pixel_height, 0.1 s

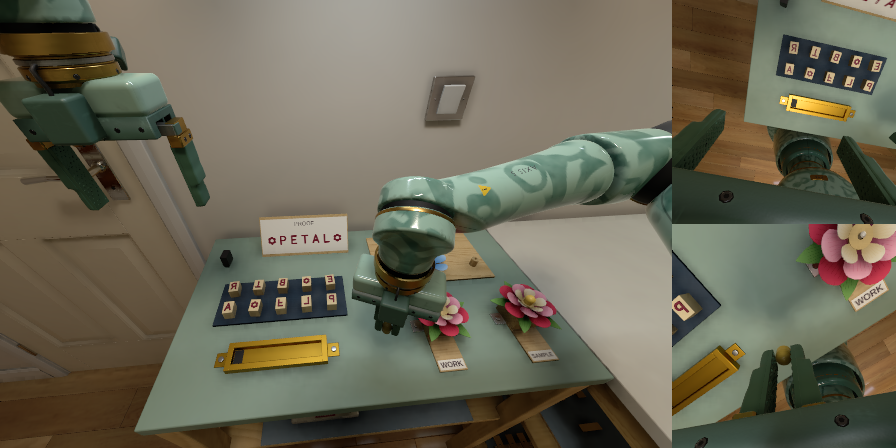R 81 362 195, 1 100 0, 95 -1 -32, 15. L -222 155 242, 0 100 0, 100 0 6, 110. Base. Camera 465, 0 63 77, 100 0 0

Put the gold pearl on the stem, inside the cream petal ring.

R413309102500500500498 L147195310500500500500 B500500500
